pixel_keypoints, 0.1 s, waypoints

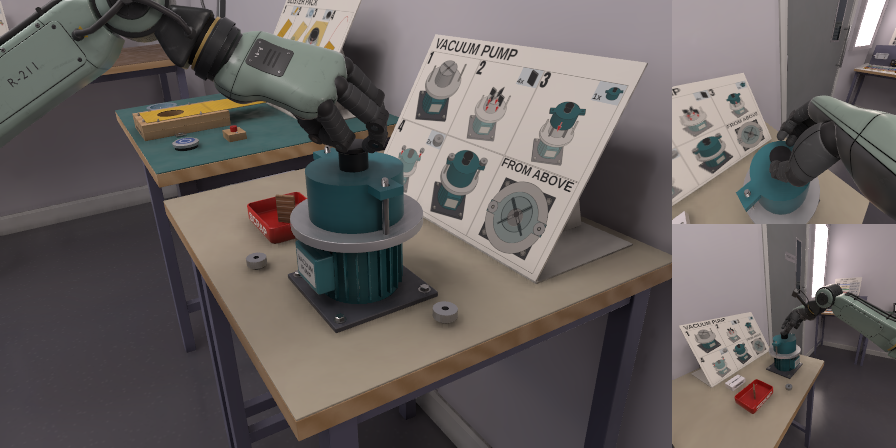R 15 -107 649, 45 50 74, 82 10 -56, 38, tips 20 29 148, 31 85 149, 8 86 149, -13 48 79. Base. Camera 405, -6 -90 -44

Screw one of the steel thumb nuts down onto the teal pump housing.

R466216484496343476532337490t501512498i499493499m500494499r500500498 B500500500
